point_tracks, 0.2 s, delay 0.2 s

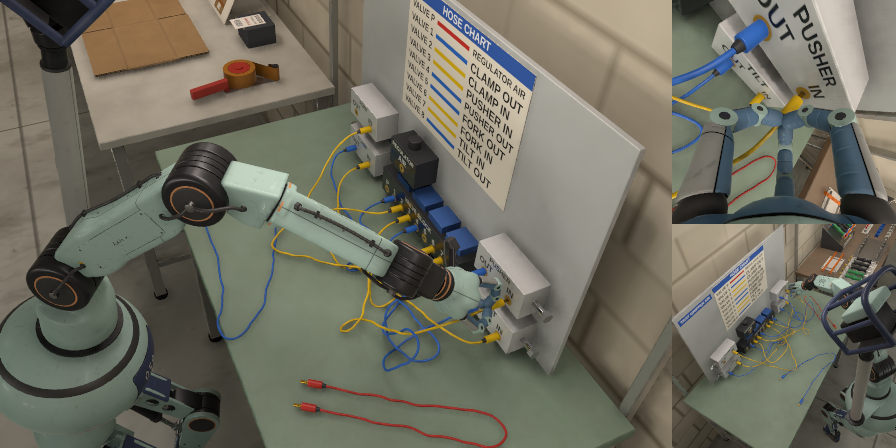R 285 155 1206, 69 33 64, 59 24 -77, 1, tips 0 -10 134, 5 3 131, -8 6 135. Base. Camera 1105, 0 -72 -70
0: (450.0, 288.9, 1.129)
1: (482.9, 304.2, 1.214)
2: (491.6, 308.0, 1.198)
3: (0.000, -0.010, 0.134)
4: (0.005, 0.003, 0.131)
5: (-0.008, 0.006, 0.135)
base: (0.000, 0.000, 0.000)

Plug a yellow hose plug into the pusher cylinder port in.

0: (452.1, 287.5, 1.130)
1: (485.5, 302.7, 1.214)
2: (493.8, 306.2, 1.198)
3: (0.000, 0.000, 0.127)
4: (-0.003, -0.001, 0.125)
5: (0.005, -0.003, 0.124)
